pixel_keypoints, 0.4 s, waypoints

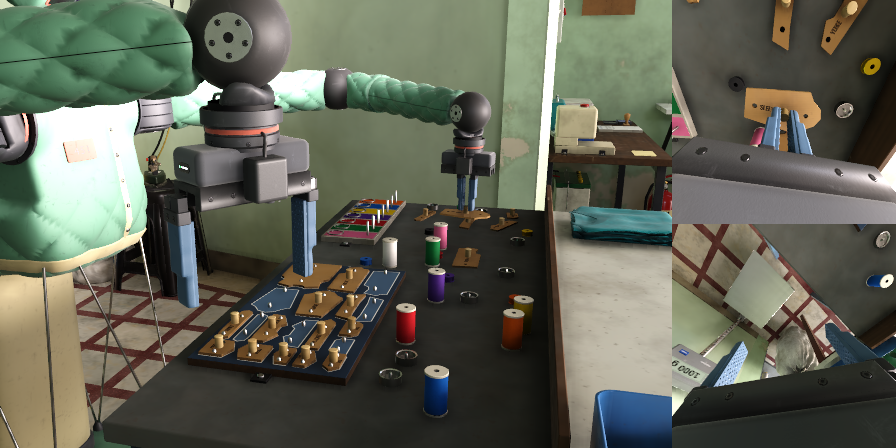R -79 47 613, 1 96 27, 78 -17 60, 110. L 295 -43 1530, 1 96 27, 90 11 -42, 11. Camera 1250, -1 -96 -27

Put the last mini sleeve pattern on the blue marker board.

R406380499 L605382451607465452600463452
